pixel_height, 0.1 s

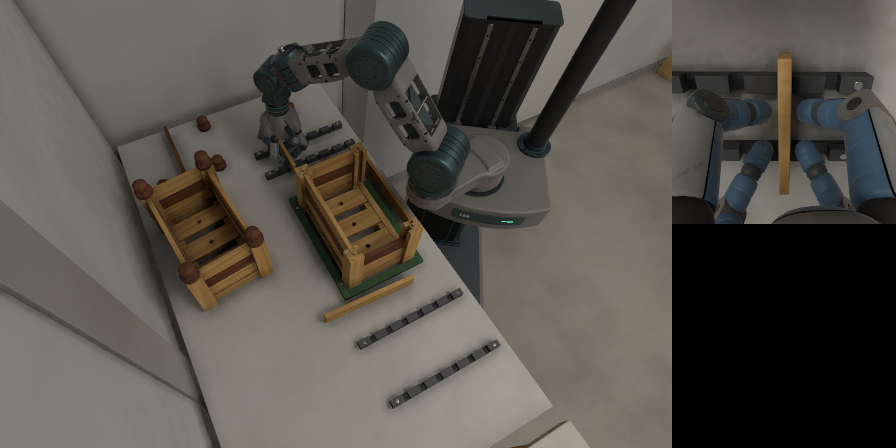R -139 941 803, 0 100 0, -96 0 30, 38, tips 0 -29 157, 29 0 158, 0 29 158, -28 0 157. Base. Camera 979, 1 86 51, 100 -1 0

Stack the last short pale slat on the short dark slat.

R283150037500500500490t500505500i494500500m500495500r504500500 B500500500
